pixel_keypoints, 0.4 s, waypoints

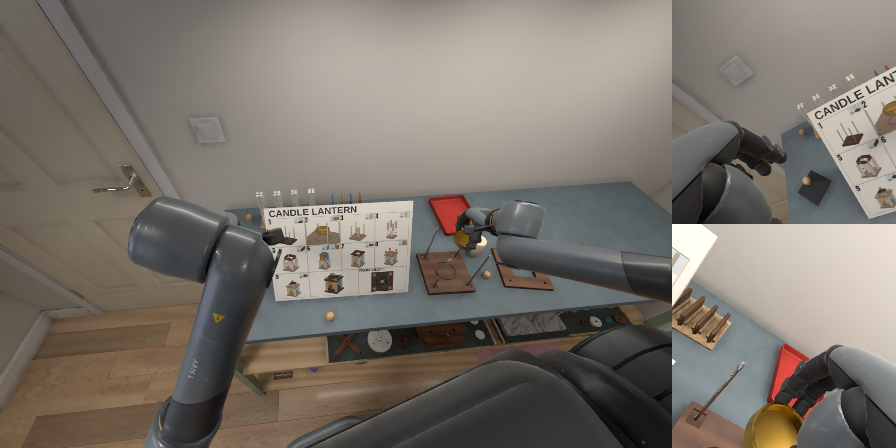R 365 38 762, 1 65 76, 6 -76 65, 53, tips 17 12 124, 27 81 124, 6 83 124, -15 76 121. L -175 62 484, 0 65 76, 35 71 -61, 96, tips 17 13 122, 29 -106 123, 6 -107 125, -18 -107 121. Base. Camera 802, 0 -65 -76

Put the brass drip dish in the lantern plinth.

R629510602618559598613535582t501512499i500493499m500495499r500500500 L379482501 B500500500
